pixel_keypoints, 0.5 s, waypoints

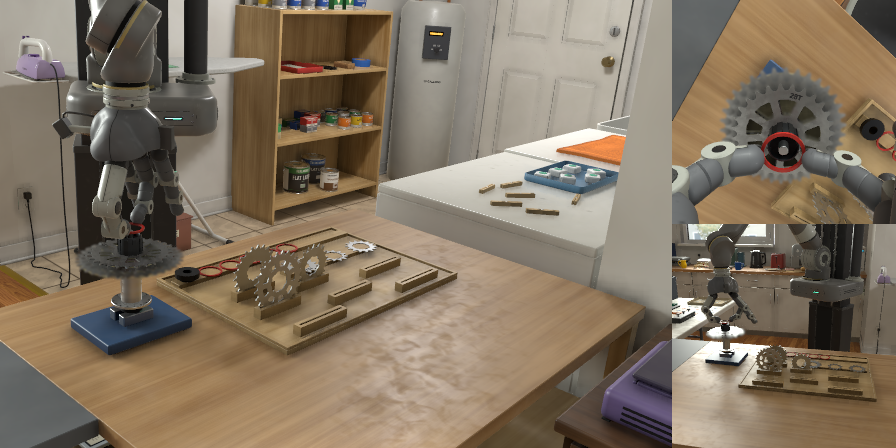R -293 5 1057, -6 94 33, 15 -32 94, 32, tips 0 -29 158, 30 108 170, 0 26 160, -30 108 170. Base. Camera 529, 7 -94 -32

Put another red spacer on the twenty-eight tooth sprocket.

R292389504289517510300505496t500502499i500500500m500497498r500500500 B500500500
